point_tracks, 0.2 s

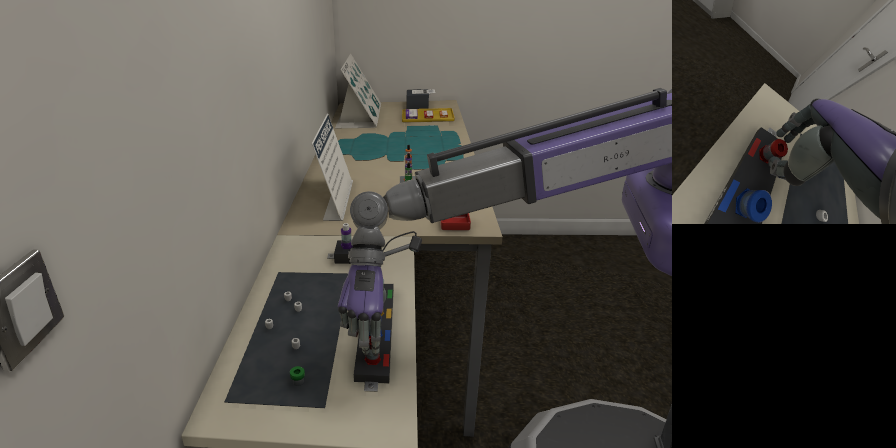R 66 208 914, 5 89 46, -17 46 -87, 32, tips 15 24 122, 23 71 123, 7 71 123, -8 32 78, -18 32 70. Base. Camera 671, -6 -89 -46
0: (370.3, 283.1, 0.859)
1: (372.9, 328.8, 0.937)
2: (369.7, 347.8, 0.892)
3: (0.015, 0.024, 0.122)
4: (0.023, 0.071, 0.123)
5: (0.007, 0.071, 0.123)
6: (-0.008, 0.032, 0.078)
7: (-0.018, 0.032, 0.070)
base: (0.000, 0.000, 0.000)

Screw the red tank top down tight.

0: (368.9, 282.2, 0.860)
1: (365.5, 329.3, 0.936)
2: (376.4, 346.5, 0.892)
3: (0.015, 0.025, 0.122)
5: (0.007, 0.072, 0.123)
6: (-0.008, 0.031, 0.078)
7: (-0.018, 0.033, 0.070)
